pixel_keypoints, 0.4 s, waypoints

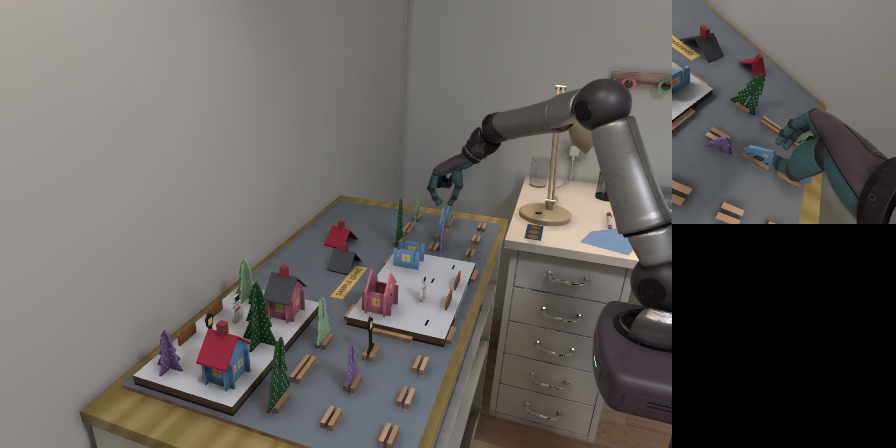R 295 -64 1465, 0 92 39, -92 -15 36, 16, tips 15 32 124, 24 62 125, 7 62 125, -10 40 66, -22 39 60. Base. Camera 631, 0 -92 -39

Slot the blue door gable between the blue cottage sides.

R609417504613481504597477506t500499500i500501500m500500500r500500500l500500500
